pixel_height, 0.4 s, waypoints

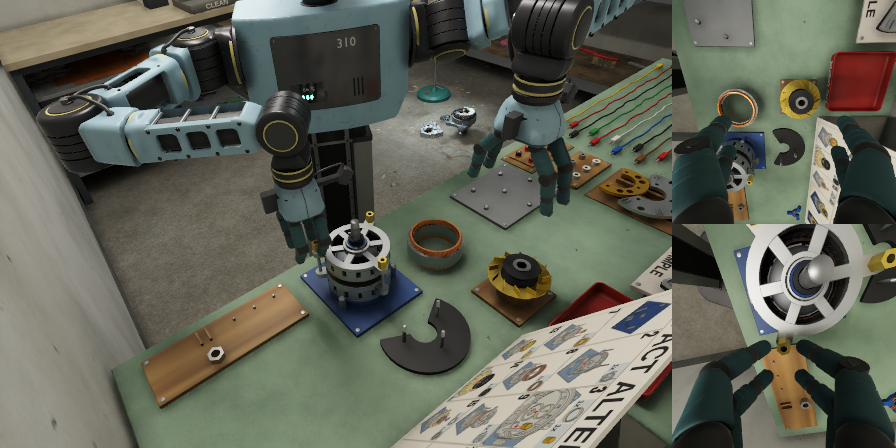R -92 486 519, 0 100 0, 41 0 -91, 25, tips 18 -21 131, 19 21 131, -19 20 131, -19 -20 131. L 233 391 525, 0 100 0, 59 0 -81, 110, tips 19 63 131, 19 -63 131, -19 -63 131, -19 63 132. Base. Camera 611, -6 65 76, 100 9 0

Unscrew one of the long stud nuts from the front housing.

R307237125500618500489t500505500i500493500m500494500r500506500 L516181220501501500501t500501500i500499500m500499500r500501500 B500500500
